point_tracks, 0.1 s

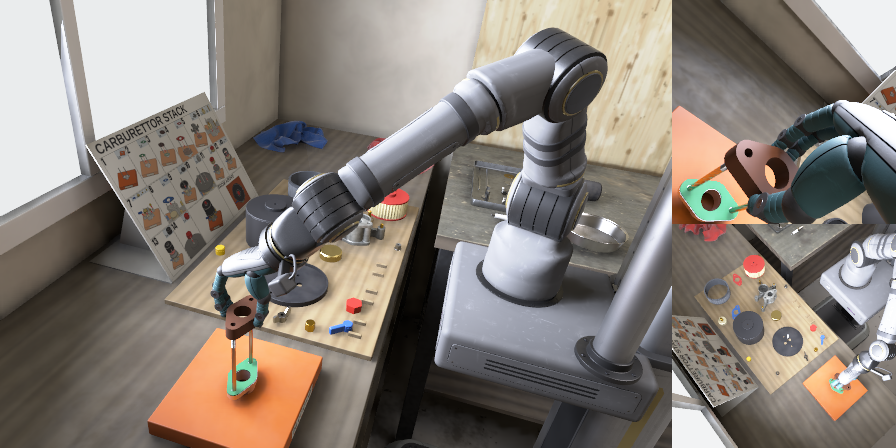R -128 120 660, -10 87 48, -90 -29 34, 36, tips 13 13 105, 20 61 106, 6 61 105. Base. Camera 1430, 9 -87 -49
0: (241.2, 235.6, 0.602)
1: (258.1, 318.8, 0.650)
2: (223.9, 304.4, 0.669)
3: (0.013, 0.013, 0.105)
4: (0.020, 0.061, 0.106)
5: (0.006, 0.061, 0.105)
base: (0.000, 0.000, 0.000)

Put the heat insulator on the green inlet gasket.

0: (241.9, 238.6, 0.605)
1: (253.5, 319.7, 0.655)
2: (228.8, 309.0, 0.669)
3: (0.014, 0.031, 0.102)
4: (0.019, 0.052, 0.104)
5: (0.005, 0.053, 0.102)
base: (0.000, 0.000, 0.001)
